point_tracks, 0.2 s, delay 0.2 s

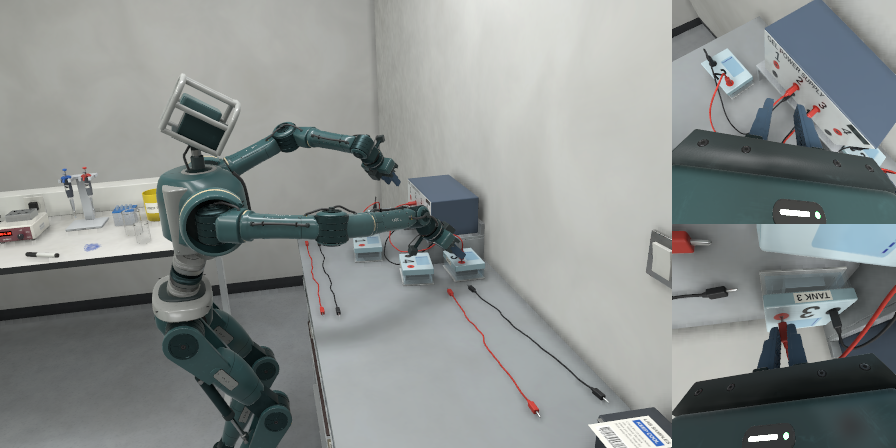R 375 90 1663, 69 53 49, -39 -30 87, 11. L 194 -146 1873, 53 47 71, 72 20 -67, 30. Base. Camera 765, -6 -94 -34
0: (434.5, 232.0, 1.604)
1: (461.2, 254.3, 1.649)
2: (455.3, 250.8, 1.676)
10: (374.9, 161.1, 1.788)
11: (397.4, 181.4, 1.856)
12: (386.0, 179.3, 1.890)
base: (0.000, 0.000, 0.000)

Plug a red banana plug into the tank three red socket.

0: (434.3, 236.1, 1.607)
1: (459.8, 257.9, 1.657)
2: (456.0, 255.6, 1.675)
10: (375.0, 161.2, 1.788)
11: (397.6, 181.5, 1.856)
12: (386.1, 179.4, 1.890)
